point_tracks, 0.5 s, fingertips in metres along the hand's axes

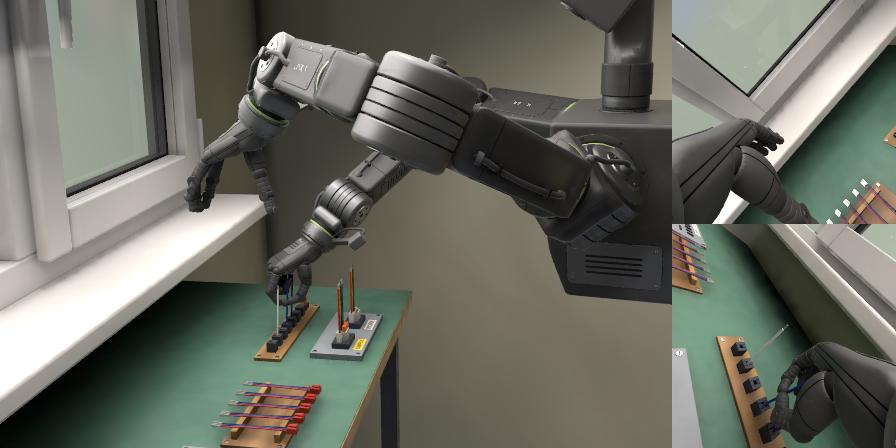R -84 139 1482, -10 97 21, -92 -1 -38, 0, tips 14 32 90, 17 43 91, 5 36 60, -8 34 53, -18 33 48. L -130 -25 1148, 3 97 25, 92 7 -38, 81, tips 13 10 103, 18 -89 104, 3 -90 105, -11 -90 102, -24 -88 86. Base. Camera 546, -3 -97 -24
0: (290.8, 236.2, 1.457)
1: (290.3, 305.3, 1.486)
2: (279.1, 305.7, 1.478)
3 thumb: (0.014, 0.032, 0.090)
4 index: (0.017, 0.043, 0.091)
5 middle: (0.005, 0.036, 0.060)
6 ring: (-0.008, 0.034, 0.053)
7 little: (-0.018, 0.033, 0.048)
10: (229.5, 111.2, 1.118)
11: (269.8, 205.7, 1.128)
12: (201.9, 201.3, 1.167)
13 thumb: (0.013, 0.010, 0.103)
14 index: (0.018, -0.089, 0.104)
15 middle: (0.003, -0.090, 0.105)
16 ring: (-0.011, -0.090, 0.102)
17 little: (-0.024, -0.088, 0.086)
base: (0.000, 0.000, 0.000)

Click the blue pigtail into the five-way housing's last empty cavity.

0: (287.4, 210.0, 1.446)
1: (290.9, 279.7, 1.477)
2: (279.4, 280.4, 1.470)
3 thumb: (0.017, 0.042, 0.085)
4 index: (0.018, 0.033, 0.085)
5 middle: (0.005, 0.036, 0.056)
6 ring: (-0.008, 0.034, 0.050)
7 little: (-0.018, 0.033, 0.045)
10: (229.8, 111.2, 1.118)
11: (269.9, 205.7, 1.128)
12: (202.0, 201.2, 1.167)
